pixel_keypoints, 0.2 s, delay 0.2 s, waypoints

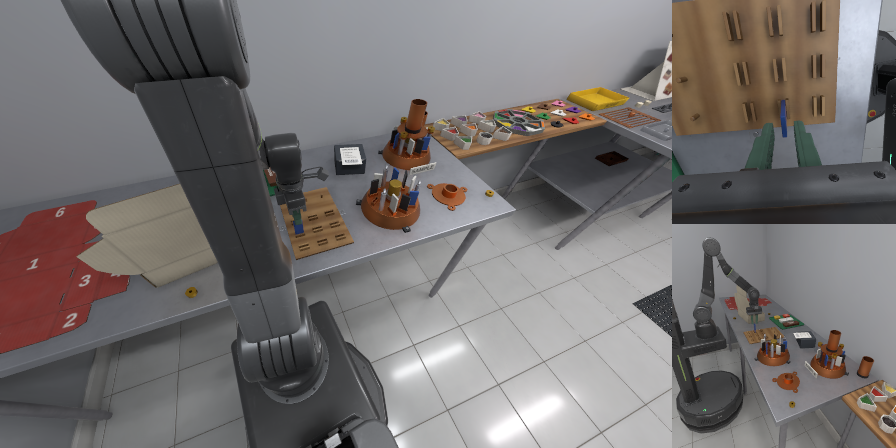R -117 -20 730, 0 65 76, 33 72 -61, 22. Base. Head -26 49. Camera 636, 0 -65 -76

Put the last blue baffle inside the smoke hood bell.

R456454531459490526463504527
